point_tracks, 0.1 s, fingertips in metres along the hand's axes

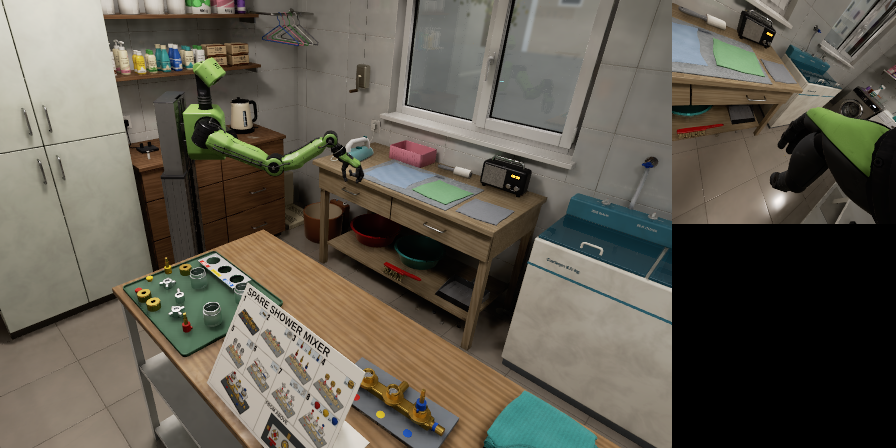R 74 -211 2073, -3 88 47, 99 8 -7, 38, tips 15 21 124, 24 73 125, 6 74 125, -10 40 66. Base. Camera 1775, 3 -88 -47
0: (351.9, 154.3, 2.017)
1: (344.5, 178.1, 2.076)
2: (356.7, 178.9, 2.071)
3 thumb: (0.015, 0.021, 0.124)
4 index: (0.024, 0.073, 0.125)
5 middle: (0.006, 0.074, 0.125)
6 ring: (-0.010, 0.040, 0.066)
base: (0.000, 0.000, 0.000)

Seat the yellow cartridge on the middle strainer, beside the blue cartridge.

0: (351.8, 154.4, 2.016)
1: (344.4, 178.2, 2.075)
2: (356.5, 179.0, 2.071)
5 middle: (0.006, 0.073, 0.125)
6 ring: (-0.010, 0.040, 0.065)
base: (0.000, 0.000, -0.054)
